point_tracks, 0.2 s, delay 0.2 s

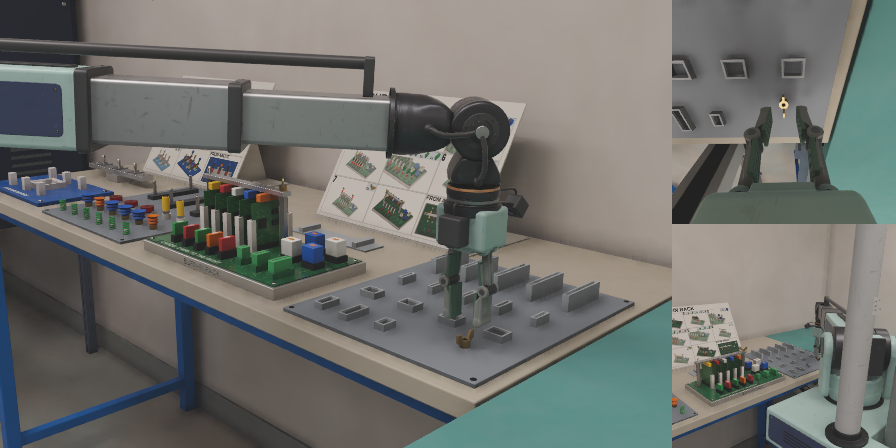R 164 107 953, 0 97 25, 71 18 -68, 32. Base. Camera 390, 0 -97 -25
0: (470.8, 215.4, 0.923)
1: (449.5, 303.2, 0.970)
2: (483.4, 313.7, 0.935)
base: (0.000, 0.000, 0.000)

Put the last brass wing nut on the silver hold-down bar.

0: (469.0, 228.9, 0.927)
1: (448.1, 315.6, 0.974)
2: (481.7, 326.6, 0.939)
